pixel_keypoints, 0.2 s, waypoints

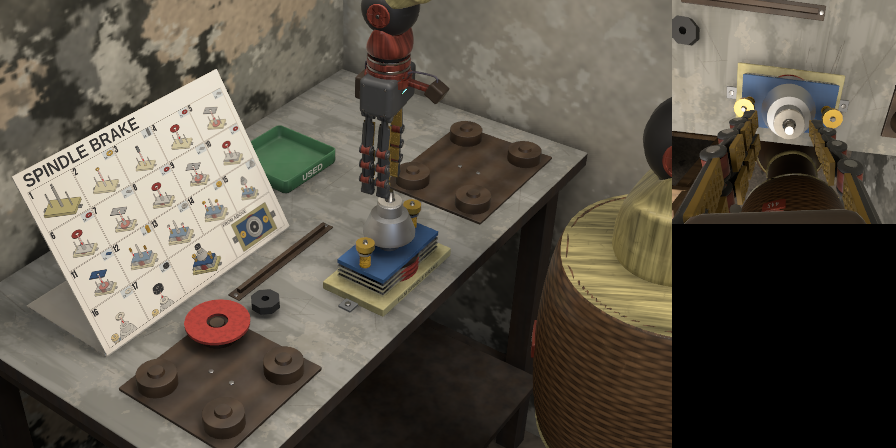R 76 -78 1609, 0 82 58, 47 -51 72, 52. Base. Camera 1072, -1 -81 -58

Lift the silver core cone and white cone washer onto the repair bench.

R554327504541444505561411504 B500500500
